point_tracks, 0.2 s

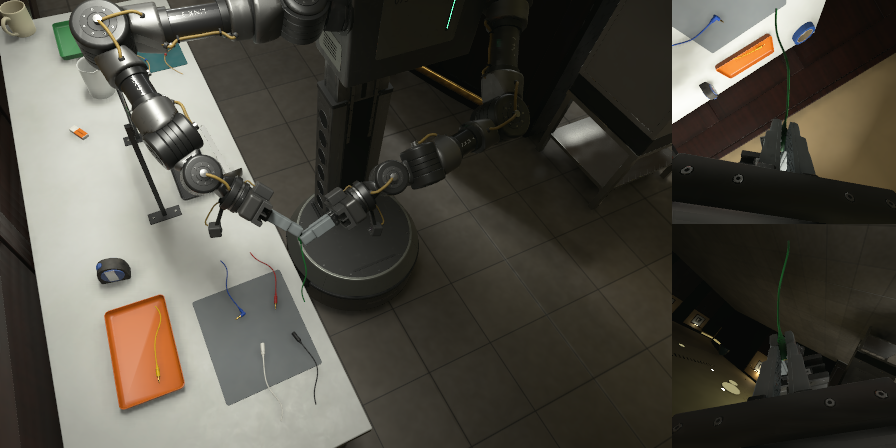R -82 11 965, 81 48 33, -25 -22 94, 9. L -61 27 974, -81 58 -9, 25 20 -95, 9. Camera 1113, 5 -55 -83
0: (241.4, 198.4, 0.926)
1: (295.1, 230.0, 0.952)
2: (292.7, 226.7, 0.979)
10: (352.9, 202.2, 0.985)
11: (306.3, 237.8, 0.961)
12: (303.6, 234.6, 0.988)

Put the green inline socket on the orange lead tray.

0: (241.3, 198.4, 0.926)
1: (294.6, 229.5, 0.956)
2: (292.9, 227.3, 0.975)
10: (353.2, 202.0, 0.986)
11: (307.2, 238.2, 0.956)
12: (303.3, 233.7, 0.994)
